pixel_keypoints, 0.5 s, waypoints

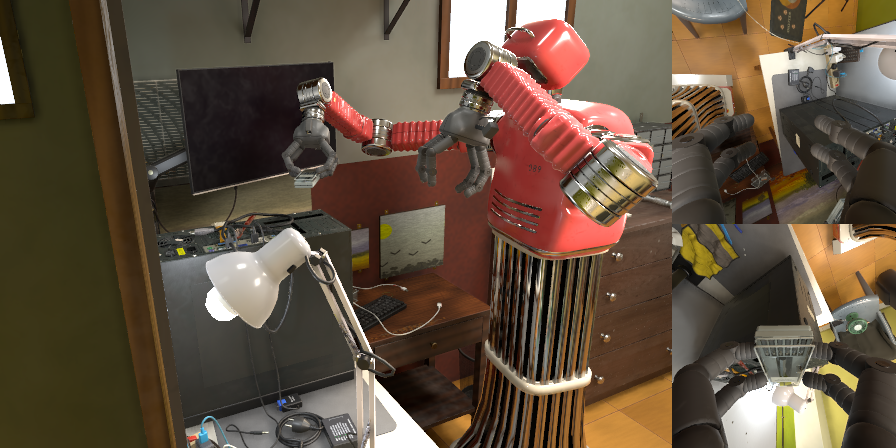R -68 -120 1317, -4 97 -25, 99 1 -14, 40, tips 19 -28 131, 18 28 130, -18 27 131, -18 -27 131. L 215 -75 1010, -30 93 21, -92 -23 -32, 64, tips 18 40 141, 18 -40 141, -18 -40 141, -18 40 141. Camera 758, -3 -95 -31

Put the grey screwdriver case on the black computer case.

R472384427474455418492451436t500517492i503477490m503474486r503526484 L630353500591433501625448499t500500500i500500500m500500500r500500500
